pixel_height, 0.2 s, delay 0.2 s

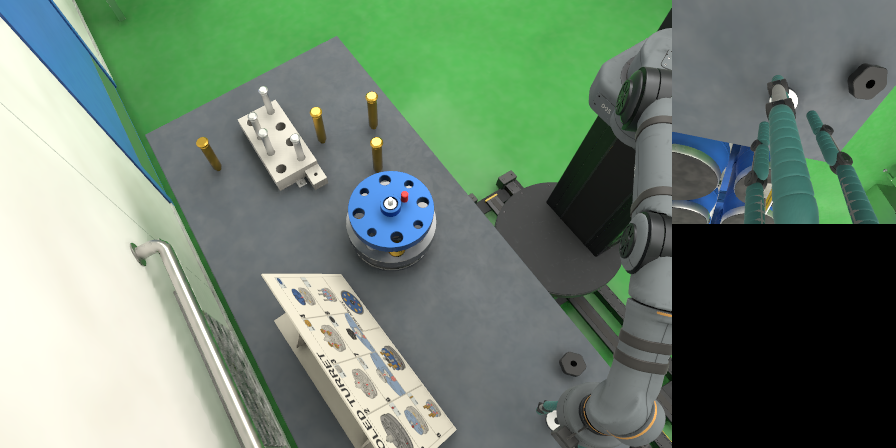R 328 1079 59, 0 100 2, -7 -1 100, 64. Base. Camera 1122, -10 90 42, 99 11 0

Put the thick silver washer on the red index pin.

R561419039499500500500 B500500500
